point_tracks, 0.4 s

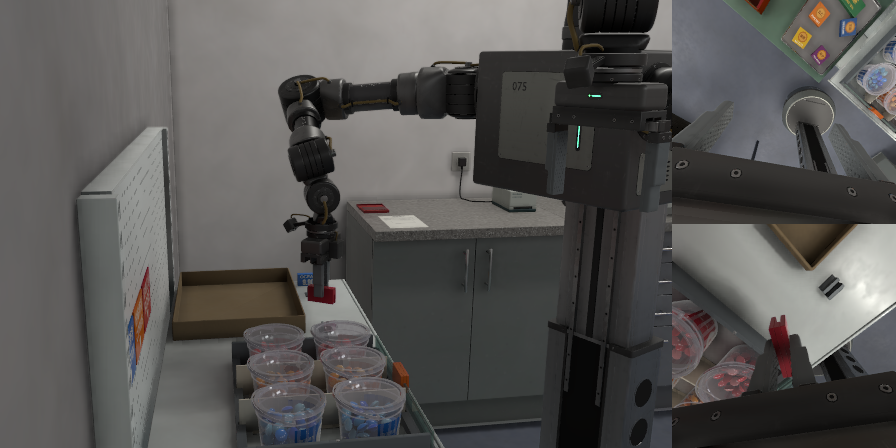R -32 142 1517, -1 98 22, 38 -20 90, 14. L 296 -36 788, -1 97 22, -57 -19 80, 110. Base. Camera 610, 1 -97 -22
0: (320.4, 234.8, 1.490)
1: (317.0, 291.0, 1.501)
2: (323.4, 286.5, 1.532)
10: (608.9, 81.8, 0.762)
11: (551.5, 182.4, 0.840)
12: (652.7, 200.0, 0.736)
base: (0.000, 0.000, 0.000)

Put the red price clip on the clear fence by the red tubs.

0: (340.8, 232.6, 1.449)
1: (336.9, 289.2, 1.468)
2: (343.1, 287.0, 1.483)
10: (609.3, 81.9, 0.761)
11: (551.7, 182.5, 0.840)
12: (653.0, 200.2, 0.736)
